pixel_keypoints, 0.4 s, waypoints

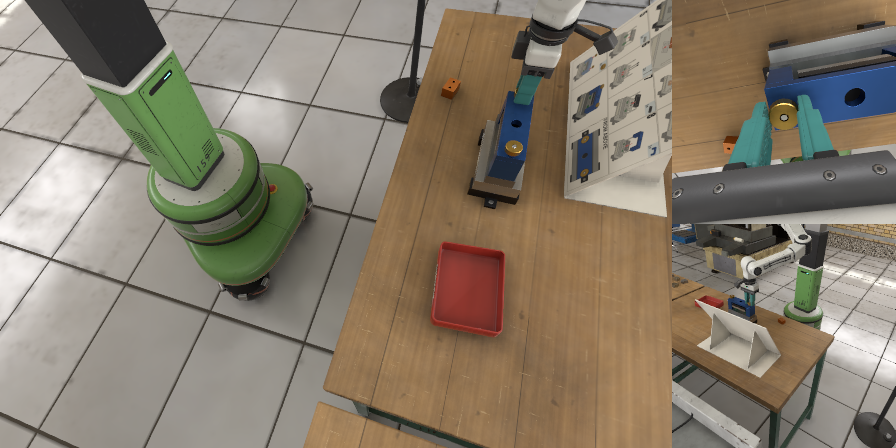R 367 -259 772, 9 48 87, -32 84 -43, 29. Base. Camera 1561, -8 -48 -87

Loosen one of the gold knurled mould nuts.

R709219500684296493687307507 B500500500
